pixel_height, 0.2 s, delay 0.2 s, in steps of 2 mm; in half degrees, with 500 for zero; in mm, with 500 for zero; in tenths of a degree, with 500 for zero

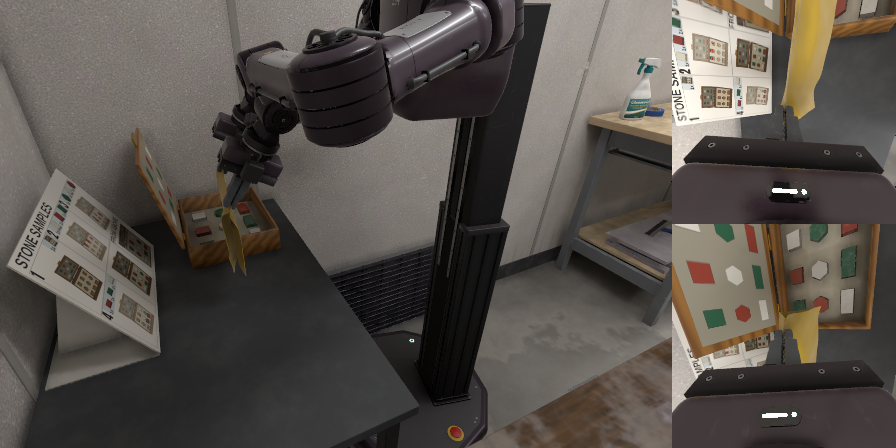R -277 341 863, -52 85 -1, 81 50 32, 2. L -214 340 677, -52 86 -1, 81 49 31, 2. Base. Camera 1393, -1 50 86, 100 1 0

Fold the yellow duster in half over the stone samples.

R222166526500500500498 L230201526500500500498 B463466454
